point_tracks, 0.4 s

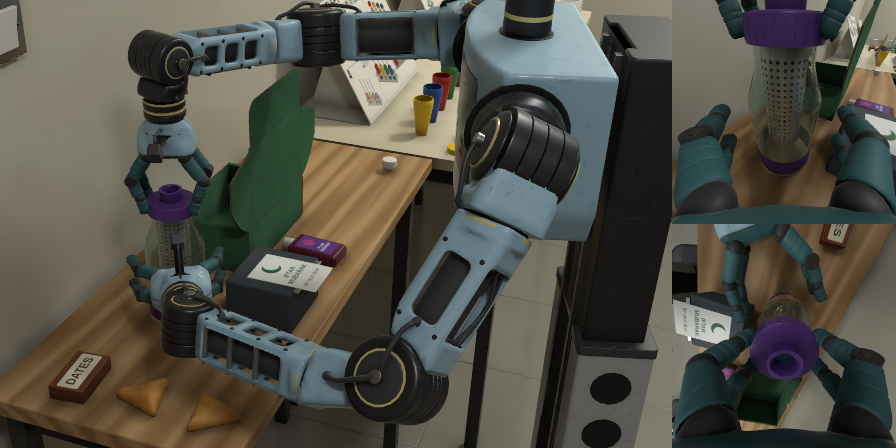R -244 -35 1350, -2 87 49, -100 -3 1, 56, tips 19 -35 130, 19 37 131, -19 37 131, -19 -35 131. L -238 67 1358, -22 -28 93, 97 -9 20, 112, tips 19 64 131, 19 -64 131, -19 -64 131, -19 64 131. Base. Camera 827, 2 -88 -48
0: (165.0, 124.5, 1.291)
1: (196.3, 199.9, 1.349)
2: (145.3, 198.5, 1.350)
3: (0.019, -0.035, 0.130)
4: (0.019, 0.037, 0.131)
5: (-0.019, 0.037, 0.131)
6: (-0.019, -0.035, 0.131)
10: (181.3, 295.9, 1.246)
11: (220.1, 263.1, 1.371)
12: (131.4, 272.0, 1.344)
13: (0.019, 0.064, 0.131)
14: (0.019, -0.064, 0.131)
15: (-0.019, -0.064, 0.131)
16: (-0.019, 0.064, 0.131)
base: (0.000, 0.000, 0.000)

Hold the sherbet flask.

0: (164.5, 124.9, 1.292)
1: (190.8, 200.1, 1.350)
2: (150.2, 199.1, 1.351)
3: (0.018, -0.012, 0.125)
4: (0.020, 0.000, 0.119)
5: (-0.018, 0.000, 0.119)
6: (-0.018, -0.001, 0.121)
10: (180.4, 282.9, 1.275)
11: (218.5, 252.0, 1.400)
12: (131.5, 260.5, 1.373)
